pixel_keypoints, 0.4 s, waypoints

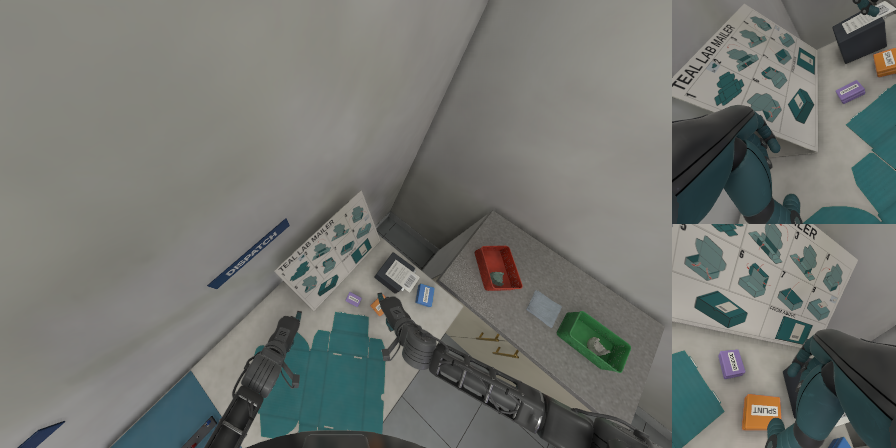R 168 307 800, 0 41 91, -27 -88 40, 36, tips 15 12 111, 15 82 113, 6 44 74, -10 40 66. L -139 361 776, -1 41 91, -27 88 -40, 35, tips 15 -12 111, 15 -82 113, 6 -43 75, -10 -40 66. Base. Head 0 66. Camera 994, 0 -41 -91

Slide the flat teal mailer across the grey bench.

R546693498554717462541690486t500500500i500500499m500500501r500500501 L438742447442753438447728444t500500500i500500500m500500500r499500500 B500500500
